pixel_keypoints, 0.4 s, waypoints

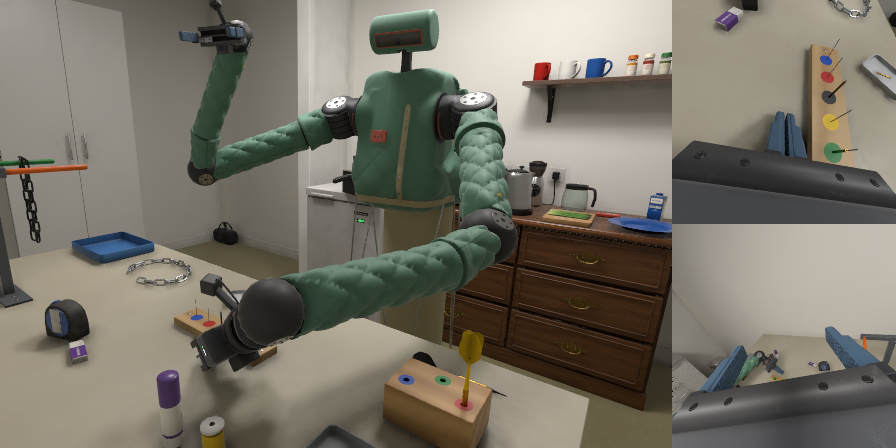R -312 -458 945, -14 40 -91, -99 1 15, 110. L -211 219 655, -60 49 63, 64 -18 75, 2. Camera 1210, 2 -97 -24

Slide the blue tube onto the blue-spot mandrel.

R390219500396212500346219500 L405644492377677490368683496
